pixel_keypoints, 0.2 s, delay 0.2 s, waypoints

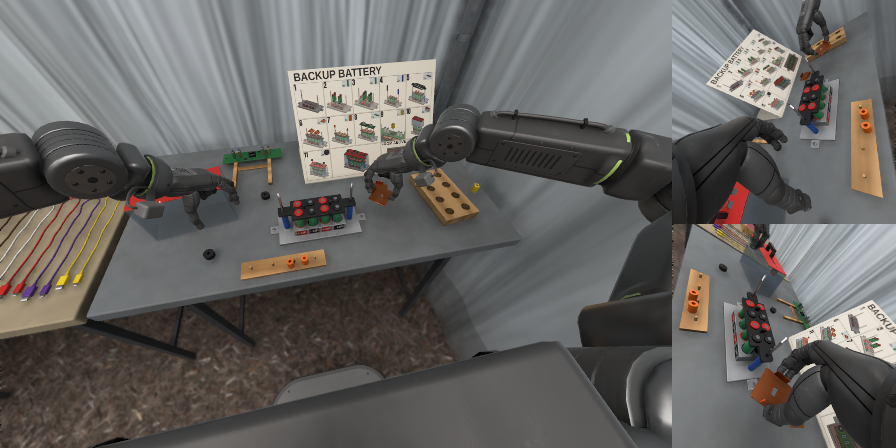R 107 -76 544, 0 60 80, -83 -45 34, 41, tips 12 12 105, 20 65 106, 5 65 105, -8 35 51, -18 34 46. L -235 -26 459, 0 61 79, -56 66 -50, 68, tips 12 1 104, 20 -80 106, 5 -80 105, -9 -34 55, -18 -33 50. Base. Camera 507, 0 -61 -80

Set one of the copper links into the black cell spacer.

R526352339528443365513424372t500506500i500497500m500497499r500500500l500500500 L350405501361502498400458504t500500500i500501500m500500500r500500499l501500499 B500500500
